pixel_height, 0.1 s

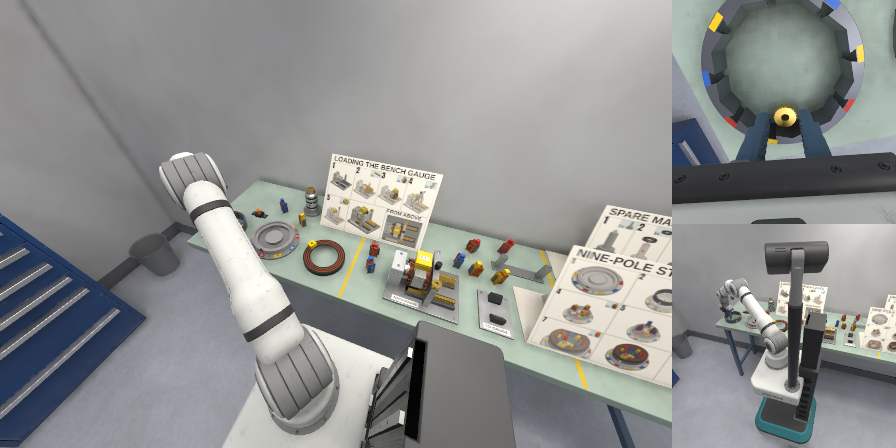R -483 645 641, 0 100 -1, 86 -1 -51, 32. Base. Head -69 44. Camera 691, 0 70 71, 100 0 0

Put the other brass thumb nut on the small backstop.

R217228033500500500500
